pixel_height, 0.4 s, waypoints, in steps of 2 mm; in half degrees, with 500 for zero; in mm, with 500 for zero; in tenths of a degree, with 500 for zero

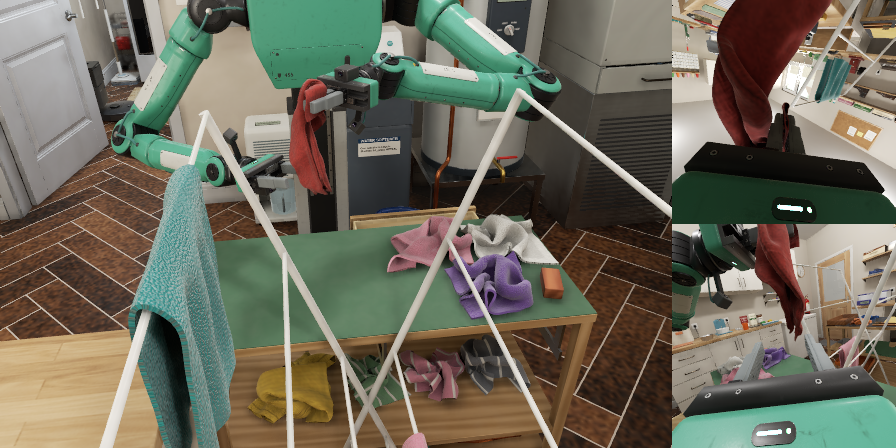R -104 492 987, 80 -19 -57, -59 0 -81, 60. L -52 317 910, -64 0 -77, 77 0 -64, 5. Base. Camera 1531, -2 53 85, 100 4 0

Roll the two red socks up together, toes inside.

R305181524501500500501 L313105607500500500495 B500500500
